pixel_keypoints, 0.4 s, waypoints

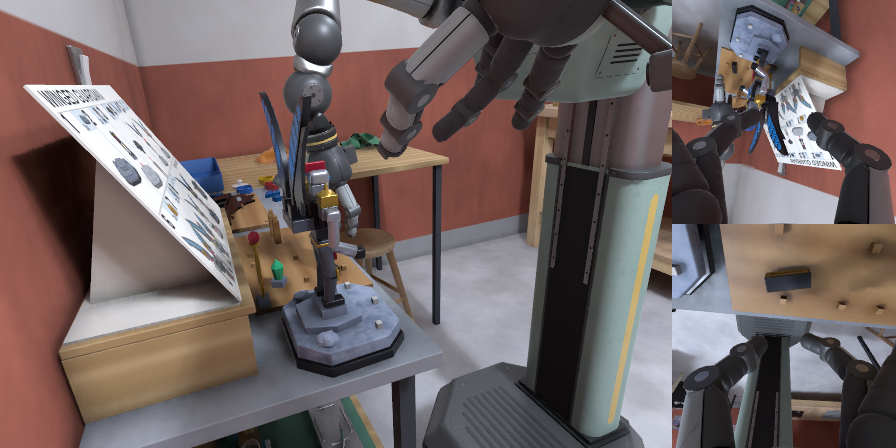R 12 1 736, 24 88 41, -49 -25 83, 31, tips 0 -26 145, 23 103 129, 0 24 146, -23 102 129. L 64 -68 292, -39 57 72, -72 30 -62, 44, tips 0 32 145, 23 -103 129, 0 -30 147, -23 -102 129. Base. Camera 345, -8 -94 -34

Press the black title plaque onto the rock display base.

R488414503512512502496501506t500500500i500499500m500500500r500500500 L719116500559368495614346505t500500500i500500500m500500500r500501501 B500500500
